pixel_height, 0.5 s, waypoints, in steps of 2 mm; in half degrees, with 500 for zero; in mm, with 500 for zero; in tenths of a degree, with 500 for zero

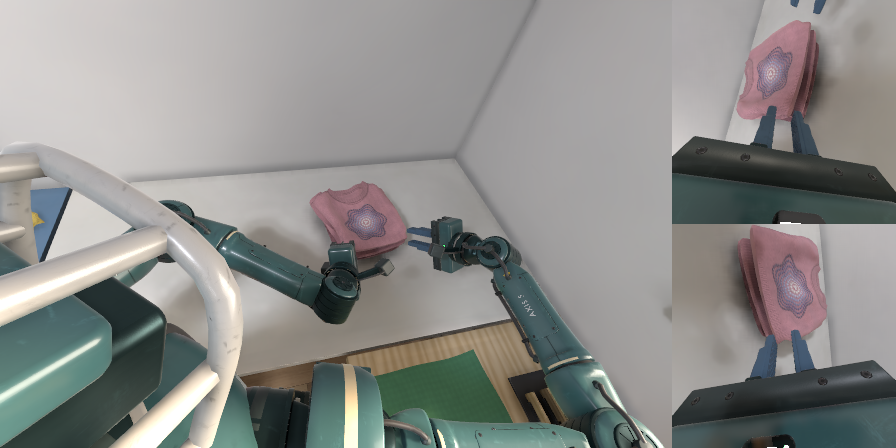R 248 584 435, -49 61 62, -21 -77 60, 22. L 93 587 380, 23 55 80, 23 77 -60, 22. Base. Camera 1444, 8 78 62, 100 -10 0

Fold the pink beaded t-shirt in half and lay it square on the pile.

R435216481470499488500 L354235479470500488500 B500500500
